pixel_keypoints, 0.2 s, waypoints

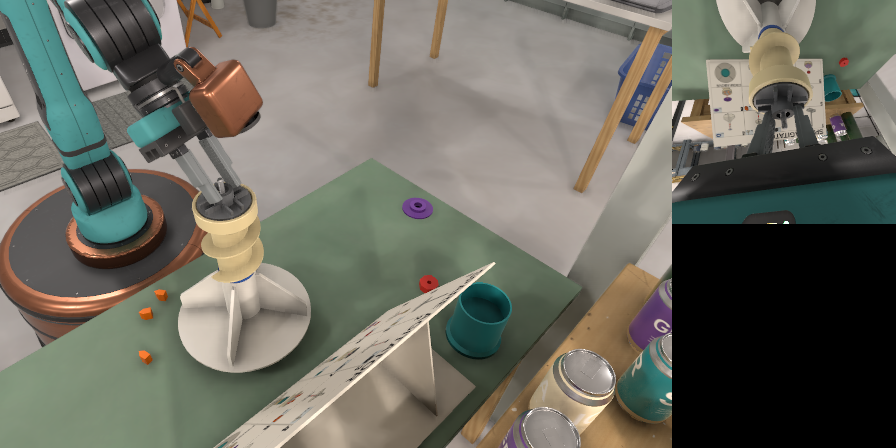R -152 -50 633, 47 81 35, 53 -58 62, 27. Base. Camera 724, 2 -72 -69

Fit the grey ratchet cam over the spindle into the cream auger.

R334335514376465516397440512 B500500500
